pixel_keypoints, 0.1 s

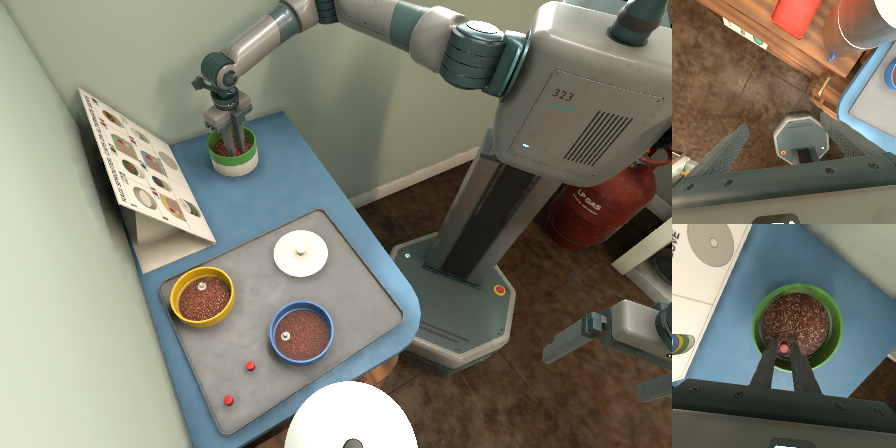R -292 -216 1141, -6 58 81, 59 -64 50, 24. L 394 224 587, -6 58 82, -92 -34 18, 128. Base. Camera 902, 6 -58 -81

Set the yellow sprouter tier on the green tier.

R391328465392386468404373469 L815682500708690500810750500 B500500500
